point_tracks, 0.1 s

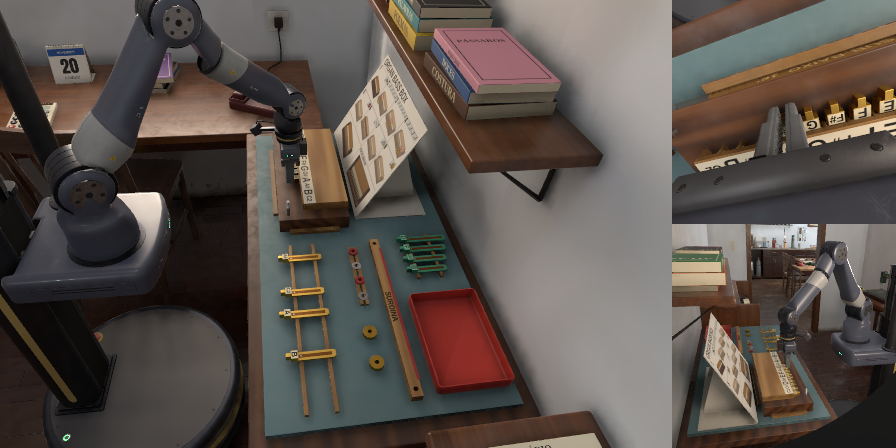R -125 -128 1248, -4 74 67, -14 -67 73, 7. Base. Camera 830, 4 -73 -68
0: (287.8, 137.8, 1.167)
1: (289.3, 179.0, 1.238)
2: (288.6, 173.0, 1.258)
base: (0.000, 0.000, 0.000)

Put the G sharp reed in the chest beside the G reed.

0: (287.9, 138.0, 1.168)
1: (289.4, 180.3, 1.235)
2: (288.5, 172.2, 1.262)
